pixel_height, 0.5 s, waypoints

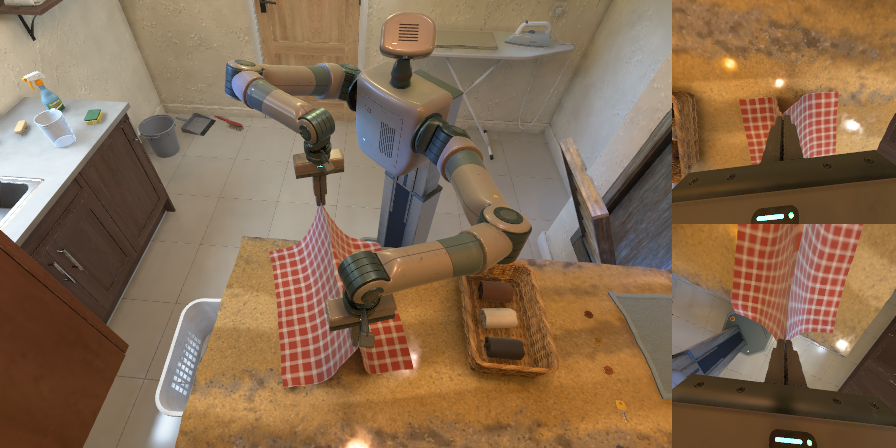R -51 798 752, 0 100 0, -98 0 -21, 2. L 41 802 334, 0 100 0, -98 0 -21, 2. Camera 1013, -1 77 64, 100 1 0

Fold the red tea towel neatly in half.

R290171300500455500499 L388280299505456493498
